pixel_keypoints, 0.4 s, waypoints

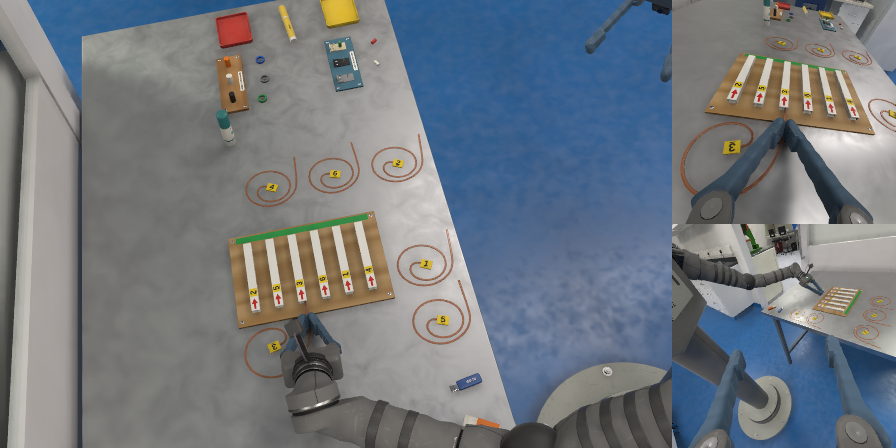R 513 -289 1362, -49 87 0, -79 -44 42, 124. L -52 183 1433, -8 -41 91, 99 -17 1, 0. Camera 1326, -8 -53 -85

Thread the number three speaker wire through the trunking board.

R822164500 L485662510472620510462627508
